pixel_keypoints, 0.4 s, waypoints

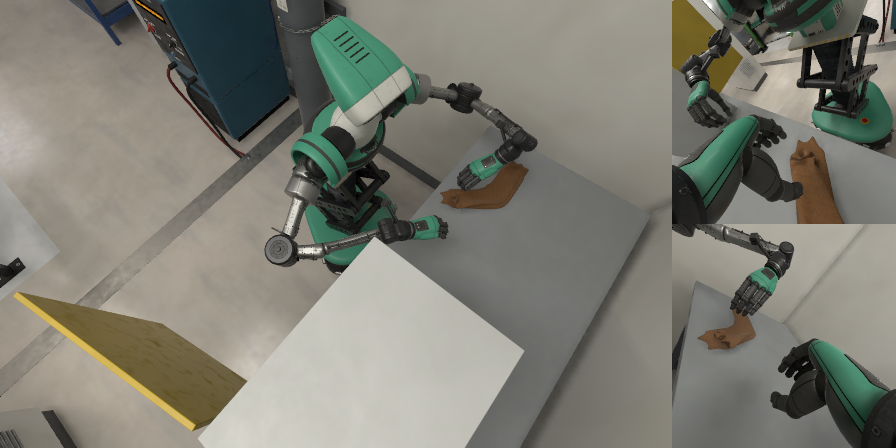R 332 20 1119, 46 26 85, 86 -38 -34, 31, tips 15 24 124, 21 70 125, 4 70 125, -13 70 122, -28 72 109. L 504 -170 1205, 5 40 92, 96 -27 6, 71, tips 15 -4 124, 21 -90 126, 4 -90 125, -13 -91 122, -28 -91 108. Base. Camera 1993, -5 -40 -91

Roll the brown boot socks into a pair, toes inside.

R586493500t500500500i500500500m500500500r500500500l500500500 L624428566629451554603452565t500502500i500499500m500498500r500499500l500499499 B500500500
